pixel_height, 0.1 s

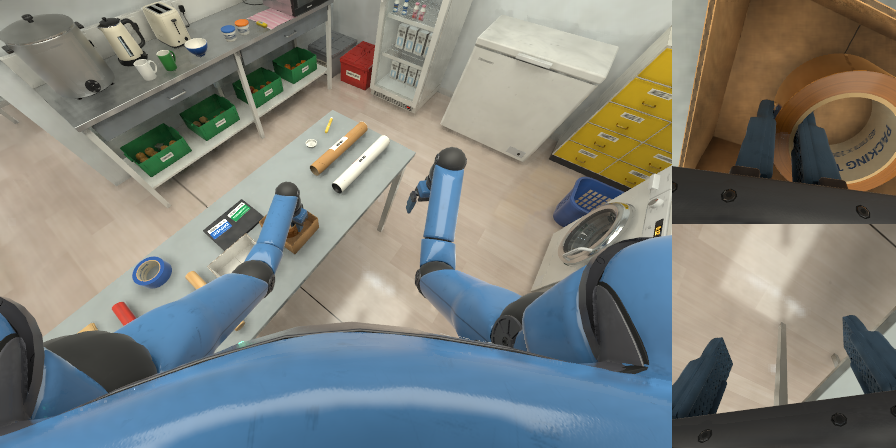R 307 698 460, 0 100 0, -100 0 -8, 94. L -157 848 467, 0 100 0, -90 0 43, 19. Base. Camera 893, 0 87 49, 100 0 0

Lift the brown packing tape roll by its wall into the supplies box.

R423207196 L297226039500500500481 B500500500
